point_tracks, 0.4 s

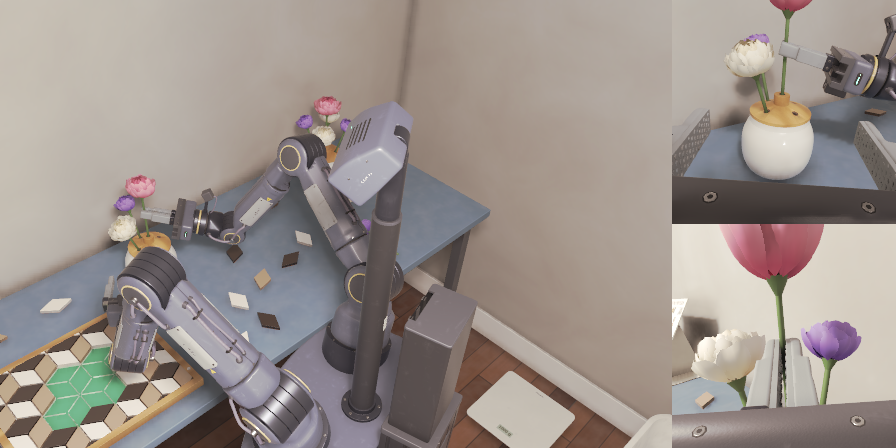R -482 -28 1746, -96 -17 -21, -6 -63 77, 3. L -456 132 1595, -14 -63 77, 99 -4 14, 110. Base. Camera 1322, 6 -78 -63
0: (192.4, 220.0, 1.772)
1: (144.0, 214.8, 1.737)
2: (145.4, 209.1, 1.755)
10: (133.1, 318.0, 1.503)
11: (166.4, 278.5, 1.604)
12: (108.5, 281.4, 1.586)
base: (0.000, 0.000, 0.000)

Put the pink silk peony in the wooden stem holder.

0: (192.9, 226.3, 1.784)
1: (144.9, 220.9, 1.751)
2: (146.2, 215.9, 1.766)
